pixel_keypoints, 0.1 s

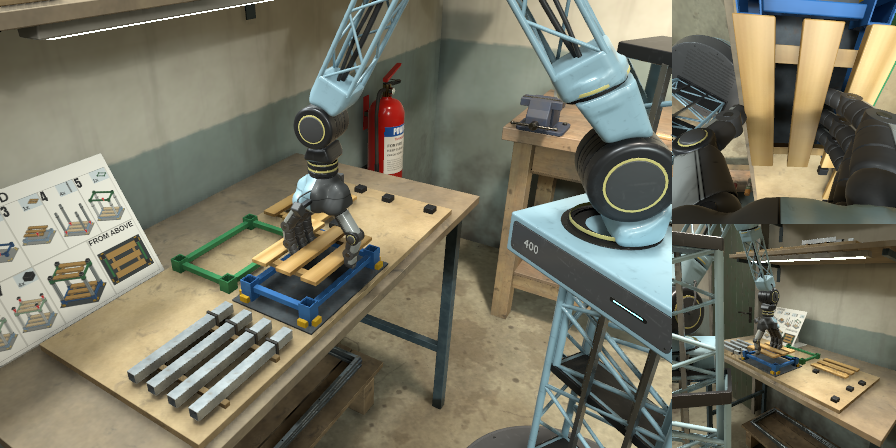R -22 54 1188, 2 87 48, -83 -26 49, 95, tips 0 -61 176, 30 58 178, 0 57 178, -30 57 178. Base. Camera 718, -2 -88 -47

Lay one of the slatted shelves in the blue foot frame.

R486466501507553503469533497t500523499i500488500m500487500r500488500 B500500500
